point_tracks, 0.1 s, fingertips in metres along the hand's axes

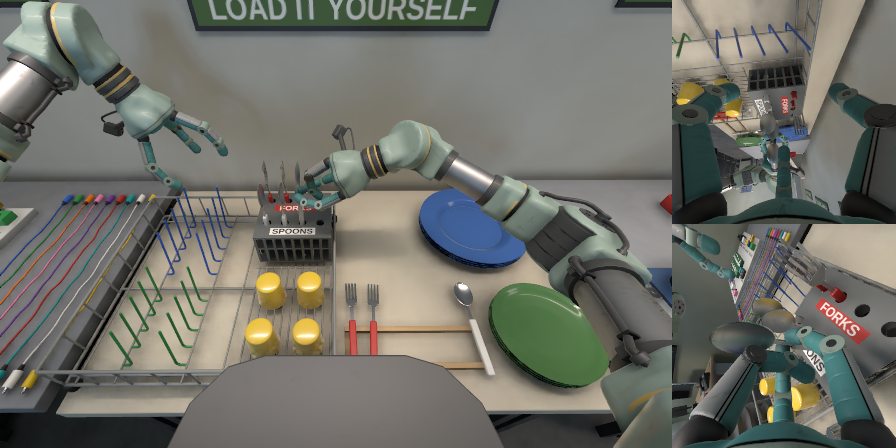R -75 -64 581, -89 30 35, 46 60 66, 13, tips 0 25 108, 10 4 145, -8 3 144. L -278 -128 568, 42 57 71, -42 -57 71, 109, tips 0 63 146, 54 -31 147, -54 -31 147. Base. Head 0 46. Camera 1330, 0 -69 -72
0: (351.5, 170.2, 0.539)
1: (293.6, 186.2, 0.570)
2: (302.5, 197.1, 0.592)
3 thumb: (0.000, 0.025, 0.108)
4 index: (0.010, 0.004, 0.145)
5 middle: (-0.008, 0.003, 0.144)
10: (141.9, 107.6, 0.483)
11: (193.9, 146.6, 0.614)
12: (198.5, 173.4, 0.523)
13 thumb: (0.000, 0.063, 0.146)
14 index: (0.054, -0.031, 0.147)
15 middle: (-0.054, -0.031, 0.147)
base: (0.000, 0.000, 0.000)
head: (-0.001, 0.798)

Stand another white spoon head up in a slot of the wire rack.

0: (351.3, 176.1, 0.547)
1: (296.1, 193.7, 0.582)
2: (301.4, 200.1, 0.595)
4 index: (0.004, 0.002, 0.142)
5 middle: (-0.003, 0.002, 0.142)
10: (141.9, 107.6, 0.483)
11: (193.9, 146.5, 0.614)
12: (198.5, 173.4, 0.522)
14 index: (0.053, -0.031, 0.147)
15 middle: (-0.054, -0.032, 0.147)
